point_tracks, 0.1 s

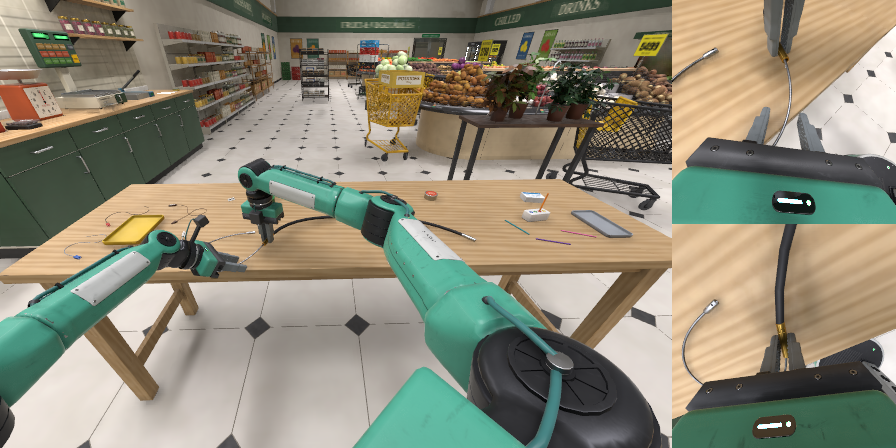R -213 43 814, 0 84 55, 96 15 -24, 11. L -282 114 750, 57 26 78, 66 41 -63, 41. Camera 527, 0 -84 -54
0: (260.4, 203.0, 0.749)
1: (262.0, 236.0, 0.818)
2: (271.1, 237.6, 0.811)
10: (195.5, 255.7, 0.657)
11: (241.5, 268.1, 0.731)
12: (232.4, 257.4, 0.769)

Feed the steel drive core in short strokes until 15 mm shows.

0: (260.3, 202.9, 0.748)
1: (263.6, 236.2, 0.817)
2: (269.5, 237.3, 0.812)
10: (194.7, 256.6, 0.653)
11: (238.3, 265.7, 0.738)
12: (234.3, 261.1, 0.755)
